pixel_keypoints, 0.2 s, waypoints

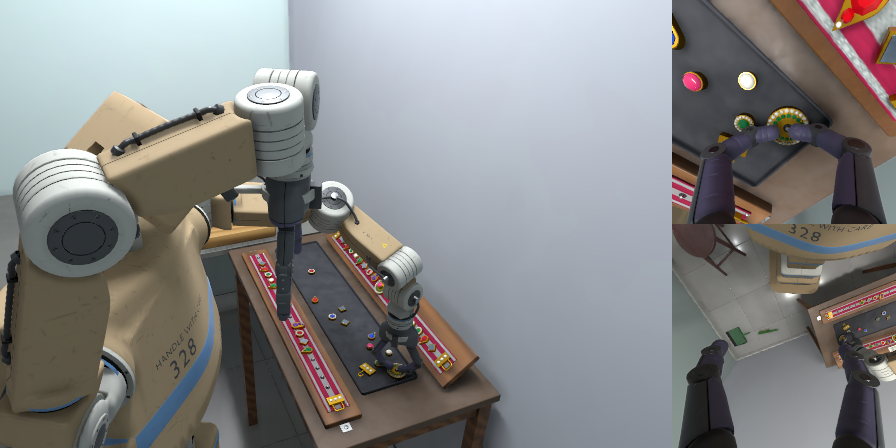R -60 66 716, -2 87 48, 4 -48 87, 126, tips 0 -74 146, 0 74 147. L 144 353 1298, -2 87 49, 92 20 -33, 9, tips 0 13 130, 0 -12 131. Base. Camera 947, 2 -87 -49

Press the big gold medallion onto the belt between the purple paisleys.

R452452500447623500460530500 L557657503558716504549711502t500500500i500500500 B500500500
